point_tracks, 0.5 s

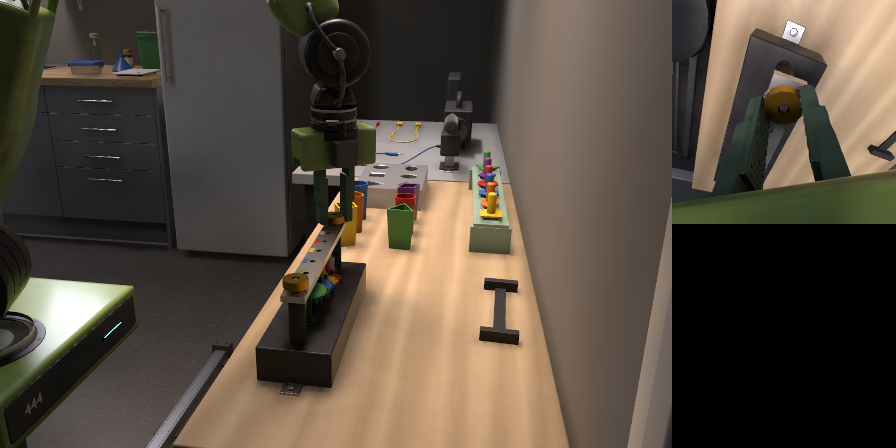R -2 -2 938, 1 94 33, 91 -14 39, 27. Base. Camera 426, 0 -94 -33
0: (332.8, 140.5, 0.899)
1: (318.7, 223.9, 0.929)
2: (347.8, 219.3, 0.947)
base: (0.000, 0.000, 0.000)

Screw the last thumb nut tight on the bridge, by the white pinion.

0: (332.3, 140.4, 0.900)
1: (327.0, 220.7, 0.942)
2: (339.7, 222.1, 0.936)
